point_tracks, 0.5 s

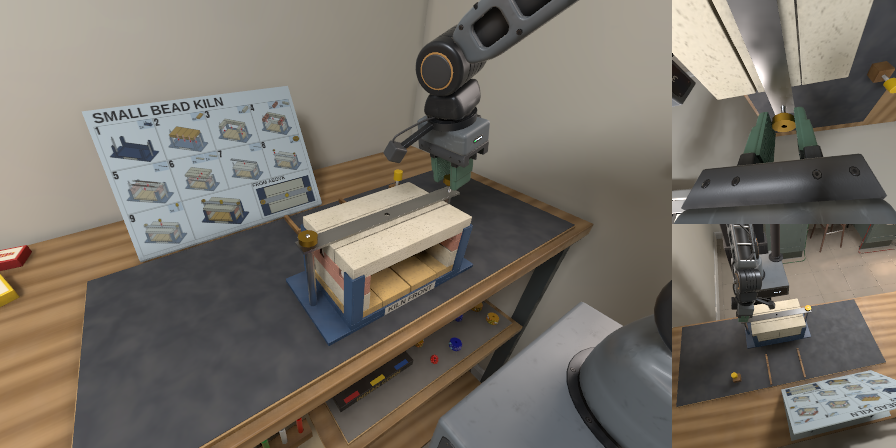R 201 -85 528, 26 70 67, -52 -48 70, 27. Base. Camera 410, -1 -82 -57
0: (450.6, 108.5, 0.448)
1: (461.6, 179.3, 0.512)
2: (440.4, 169.3, 0.545)
base: (0.000, 0.000, 0.000)

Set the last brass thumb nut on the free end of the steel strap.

0: (449.6, 113.2, 0.452)
1: (457.4, 181.4, 0.520)
2: (442.5, 174.2, 0.544)
